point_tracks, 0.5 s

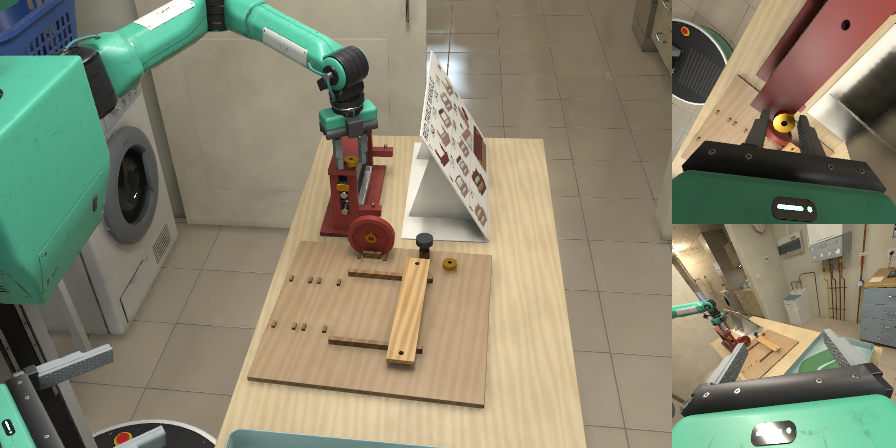R -207 170 699, 79 -27 55, 60 54 -60, 110. L 32 -135 1502, 7 80 60, 94 -25 23, 40. Base. Camera 984, -7 -80 -60
0: (-4.6, 450.2, 0.633)
1: (97.5, 353.0, 0.738)
2: (153.5, 443.2, 0.660)
10: (346.7, 108.0, 1.430)
11: (363.2, 155.6, 1.509)
12: (336.5, 162.2, 1.495)
base: (0.000, 0.000, 0.000)

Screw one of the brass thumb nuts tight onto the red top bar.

0: (-4.7, 450.2, 0.633)
1: (97.4, 352.9, 0.738)
2: (153.4, 443.2, 0.660)
10: (346.4, 108.0, 1.431)
11: (358.7, 158.3, 1.502)
12: (340.6, 159.4, 1.503)
